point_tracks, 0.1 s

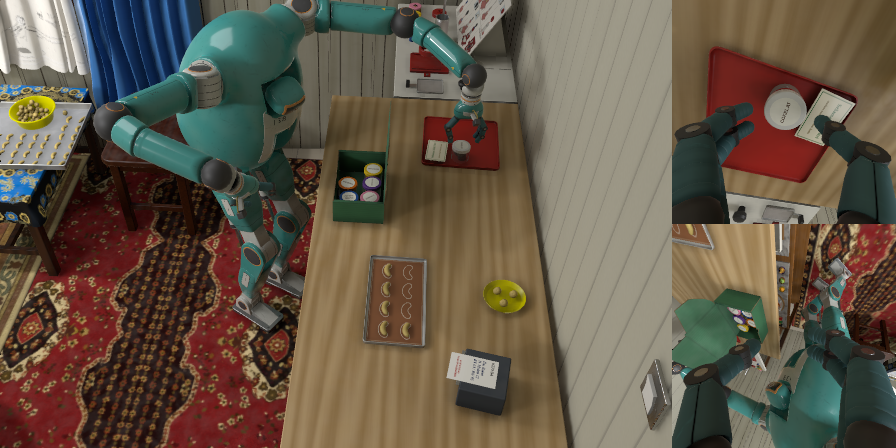R -200 -72 1919, 32 18 93, -93 23 27, 52, tips 0 -35 146, 12 34 147, -12 34 147. L 405 -273 2338, -1 69 72, -99 10 -11, 68, tips 0 43 146, 12 -42 147, -12 -42 147. Base. Camera 1573, 0 -70 -71
0: (237.6, 185.0, 1.807)
1: (270.5, 192.0, 1.909)
2: (245.5, 198.7, 1.929)
3: (0.000, -0.035, 0.146)
4: (0.012, 0.034, 0.147)
5: (-0.012, 0.034, 0.147)
10: (468.1, 106.2, 2.251)
11: (449.4, 138.0, 2.334)
12: (476.2, 135.5, 2.343)
13: (0.000, 0.043, 0.146)
14: (0.012, -0.042, 0.147)
15: (-0.012, -0.042, 0.147)
base: (0.000, 0.000, 0.000)

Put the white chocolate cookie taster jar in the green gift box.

0: (237.5, 184.8, 1.807)
1: (270.5, 191.9, 1.909)
2: (245.4, 198.6, 1.929)
10: (467.7, 113.3, 2.270)
11: (448.5, 144.6, 2.351)
12: (476.6, 141.9, 2.362)
13: (0.000, 0.045, 0.146)
14: (0.012, -0.044, 0.147)
15: (-0.012, -0.045, 0.147)
